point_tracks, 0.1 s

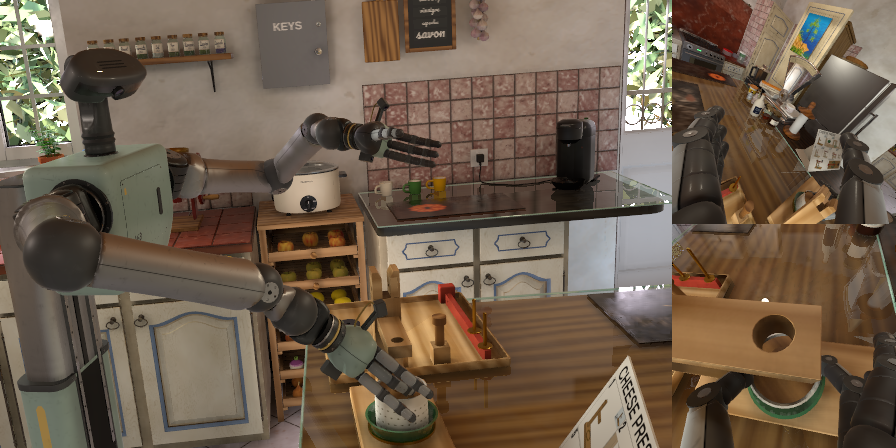R 108 266 1159, 75 55 36, 28 23 -93, 48, tips 0 -35 145, 23 97 134, 0 31 147, -23 97 134. L 168 -170 1445, 76 18 -62, -59 -21 -78, 126, tips 0 76 145, 23 -74 147, 0 -74 147, -23 -74 147. Base. Camera 675, -7 -96 -26
0: (345.7, 344.8, 1.115)
1: (391.0, 370.2, 1.190)
2: (405.9, 387.9, 1.127)
3: (0.000, -0.035, 0.145)
4: (0.023, 0.097, 0.134)
5: (0.000, 0.031, 0.147)
6: (-0.023, 0.097, 0.134)
10: (369.2, 137.3, 1.520)
11: (396.3, 132.4, 1.388)
12: (430.4, 152.9, 1.503)
13: (0.000, 0.076, 0.145)
14: (0.023, -0.074, 0.147)
15: (0.000, -0.074, 0.147)
16: (-0.023, -0.074, 0.147)
base: (0.000, 0.000, 0.000)

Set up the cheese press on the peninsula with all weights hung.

0: (345.8, 344.7, 1.115)
1: (391.3, 370.3, 1.190)
2: (405.8, 387.6, 1.128)
3: (0.000, -0.034, 0.144)
4: (0.023, 0.101, 0.130)
6: (-0.023, 0.101, 0.130)
10: (369.2, 137.2, 1.520)
11: (396.3, 132.4, 1.388)
12: (430.4, 152.8, 1.503)
